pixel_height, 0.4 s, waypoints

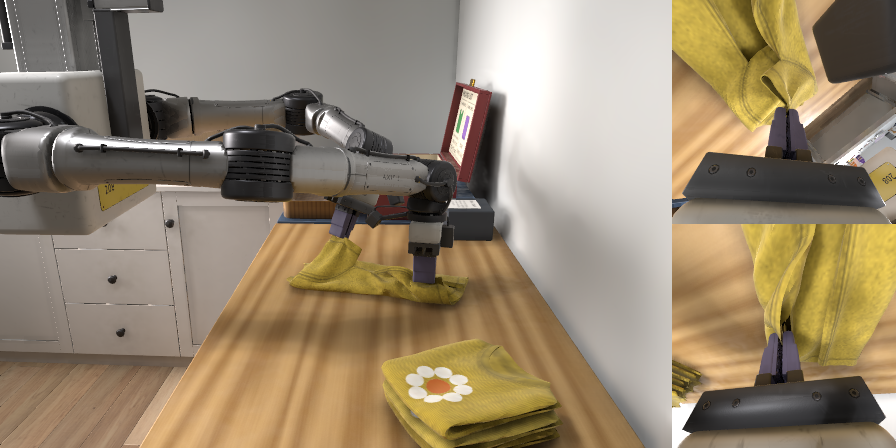R 155 380 875, -2 99 -10, 24 11 96, 3. L 4 333 990, -35 90 -28, -70 -44 -56, 2. Base. Camera 427, 0 31 95, 100 1 0

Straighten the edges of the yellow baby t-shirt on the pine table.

R424274045499501500497 L344238074495501505498 B500500500
